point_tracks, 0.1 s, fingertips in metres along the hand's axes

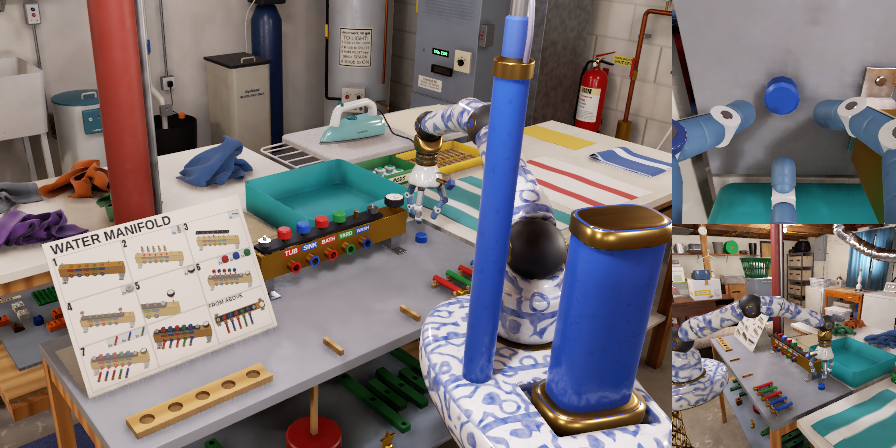R 236 -25 1937, -2 91 41, -99 5 -15, 44, tips 0 -30 147, 26 15 146, -26 14 146. Base. Camera 856, 2 -91 -41
0: (424.8, 172.3, 1.888)
1: (433.1, 213.3, 1.942)
2: (410.3, 214.3, 1.932)
3 thumb: (0.000, -0.030, 0.147)
4 index: (0.026, 0.015, 0.146)
5 middle: (-0.026, 0.014, 0.146)
base: (0.000, 0.000, 0.000)

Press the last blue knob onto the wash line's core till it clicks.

0: (424.0, 178.6, 1.894)
1: (432.4, 219.1, 1.948)
2: (409.6, 220.2, 1.939)
